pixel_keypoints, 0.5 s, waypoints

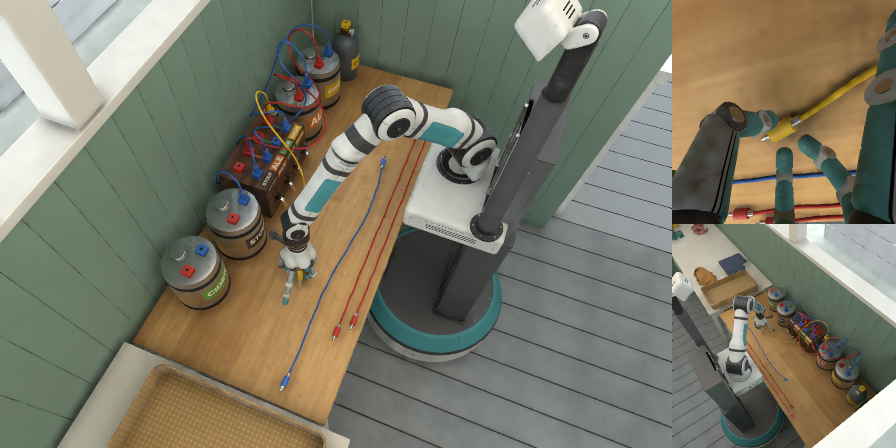R -112 151 1502, 0 60 80, 100 2 -1, 30, tips 0 -23 147, 112 -36 130, 13 19 146, -13 19 147, -113 -37 129. Base. Camera 1395, 0 -51 -86

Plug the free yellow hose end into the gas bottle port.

R461541510456573509471573509t500501500i501500499m501501500r501499500l500500501 B500500500
